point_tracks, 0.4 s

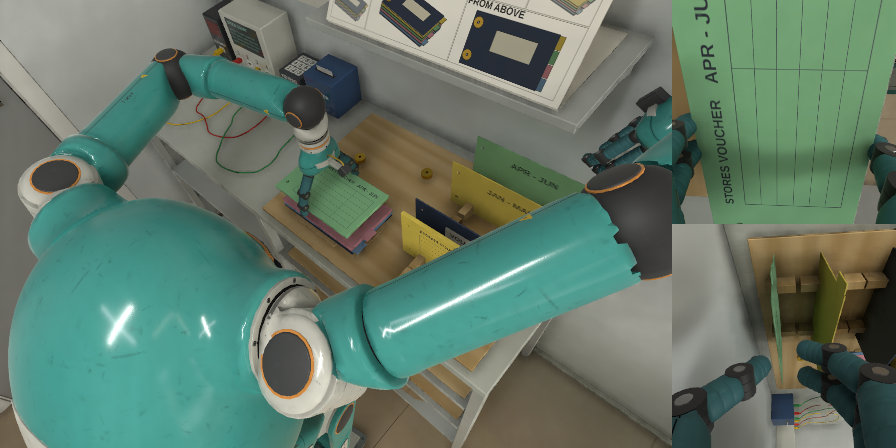R 422 -110 681, -21 24 95, -69 65 -32, 20, tips 0 -19 145, 12 18 147, -12 18 147. L -17 -75 928, 15 53 84, -71 65 -28, 126, tips 0 72 146, 12 -71 146, -12 -71 147. Base. Camera 786, -16 -57 -81
0: (673.8, 117.4, 0.568)
1: (607.7, 146.0, 0.688)
2: (595.3, 161.1, 0.675)
3: (0.000, -0.019, 0.145)
4: (0.012, 0.018, 0.147)
5: (-0.012, 0.018, 0.147)
10: (316.5, 151.2, 0.828)
11: (302.3, 209.8, 0.908)
12: (350.7, 167.6, 0.949)
13: (0.000, 0.072, 0.146)
14: (0.012, -0.071, 0.146)
15: (-0.012, -0.071, 0.147)
base: (0.000, 0.000, 0.000)

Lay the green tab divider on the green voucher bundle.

0: (631.5, 134.8, 0.636)
1: (578.4, 157.6, 0.756)
2: (566.4, 171.5, 0.744)
3: (0.000, -0.020, 0.145)
5: (-0.012, 0.019, 0.147)
10: (316.6, 152.3, 0.830)
11: (304.8, 208.5, 0.912)
12: (348.2, 170.6, 0.949)
13: (0.000, 0.052, 0.151)
14: (0.012, -0.054, 0.151)
15: (-0.012, -0.056, 0.151)
